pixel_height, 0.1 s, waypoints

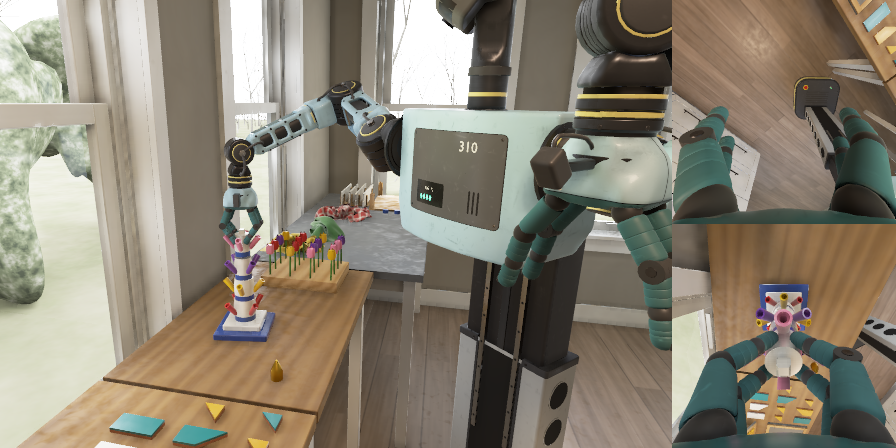R -237 345 1127, 0 100 -1, 100 0 -3, 11, tips 20 -13 128, 19 14 129, -19 14 130, -19 -15 129. L 216 155 357, 0 100 0, -53 0 85, 112, tips 19 66 131, 19 -66 131, -19 -66 131, -19 66 131. Base. Camera 604, 0 26 97, 100 -1 0

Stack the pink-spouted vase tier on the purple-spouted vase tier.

R241239254500500500489t498523487i502460470m502460469r502541468 L587293449500500500500 B500500500
